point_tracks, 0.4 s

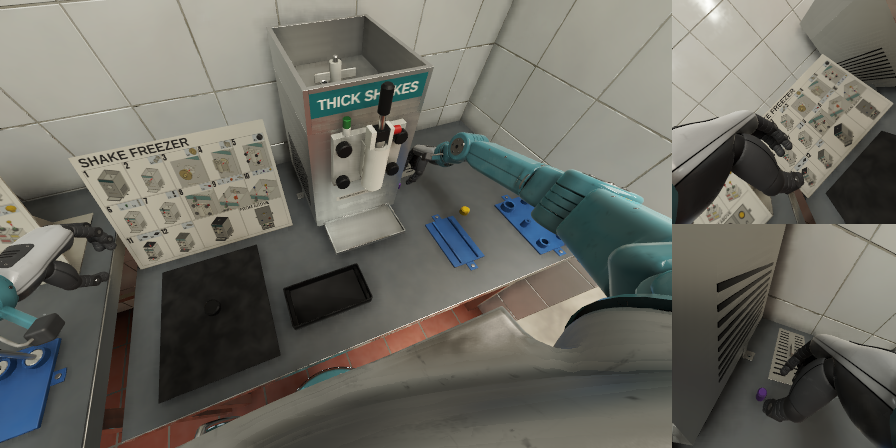R 228 -160 800, -34 56 75, -9 -82 57, 28, tips 15 17 124, 15 76 126, 7 44 74. L -392 61 415, -6 29 96, 17 95 -28, 36, tips 16 -21 124, 24 -72 125, 6 -72 125. Base. Camera 1345, 0 -57 -82
0: (429.2, 143.1, 0.710)
1: (407.8, 178.5, 0.786)
2: (404.0, 168.1, 0.813)
3: (0.015, 0.017, 0.124)
4: (0.015, 0.076, 0.126)
5: (0.007, 0.044, 0.074)
10: (16.1, 244.7, 0.301)
11: (98.5, 276.3, 0.408)
12: (101.5, 243.5, 0.423)
13: (0.016, -0.021, 0.124)
14: (0.024, -0.072, 0.125)
15: (0.006, -0.072, 0.125)
base: (0.000, 0.000, 0.000)

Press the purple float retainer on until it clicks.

0: (423.4, 150.6, 0.729)
1: (402.8, 183.6, 0.808)
2: (399.9, 175.0, 0.831)
3: (0.015, 0.022, 0.124)
4: (0.015, 0.070, 0.126)
10: (16.2, 244.9, 0.301)
11: (98.6, 276.5, 0.408)
12: (101.5, 243.6, 0.423)
